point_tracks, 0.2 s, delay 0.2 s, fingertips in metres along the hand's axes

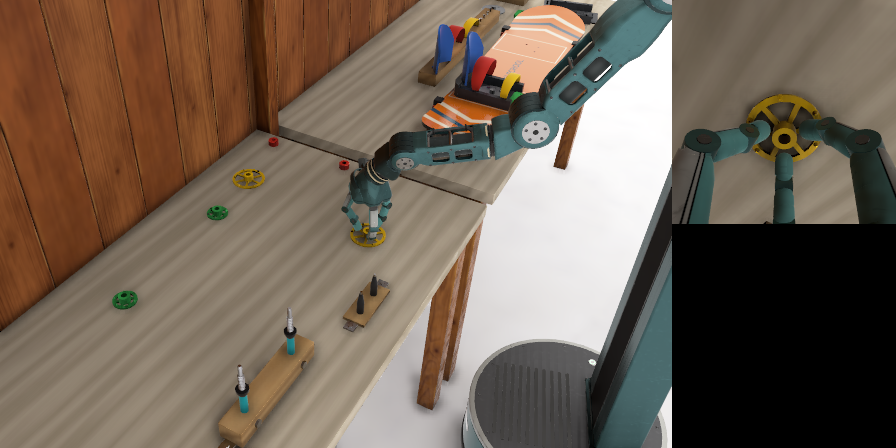R 75 8 1616, -1 77 64, 93 24 -27, 33, tips 0 -24 152, 22 13 152, -21 12 153. Base. Camera 1855, 1 -77 -63
0: (369.5, 185.2, 1.539)
1: (356.6, 223.9, 1.623)
2: (377.9, 229.3, 1.609)
3 thumb: (0.000, -0.024, 0.152)
4 index: (0.022, 0.013, 0.152)
5 middle: (-0.021, 0.012, 0.153)
base: (0.000, 0.000, 0.000)

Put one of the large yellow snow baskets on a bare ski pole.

0: (369.6, 188.1, 1.543)
1: (359.5, 227.3, 1.625)
2: (375.1, 231.2, 1.615)
3 thumb: (0.000, -0.018, 0.152)
4 index: (0.017, 0.010, 0.152)
5 middle: (-0.013, 0.007, 0.153)
